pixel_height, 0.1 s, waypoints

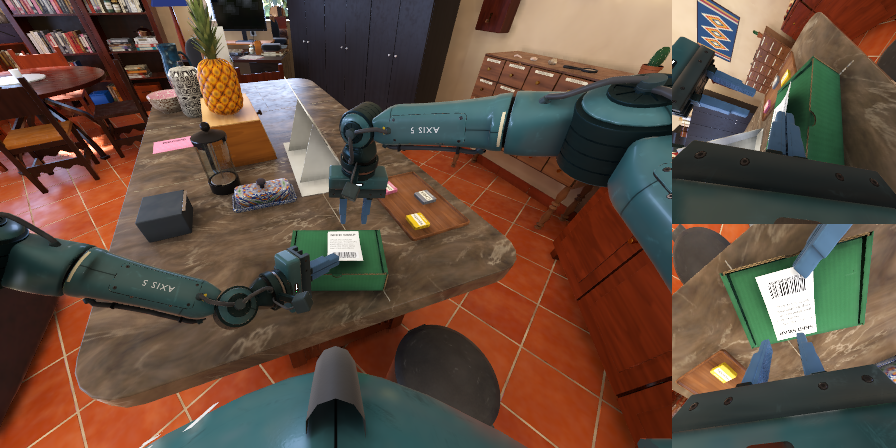R 40 373 420, -2 100 2, -100 -2 -1, 35. L -8 419 334, 74 22 64, 0 95 -32, 0. Base. Head 0 43. Camera 509, 0 68 73, 100 0 0

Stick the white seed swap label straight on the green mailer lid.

R344229091500500500500 L331264078500499500501 B500500500 E501500
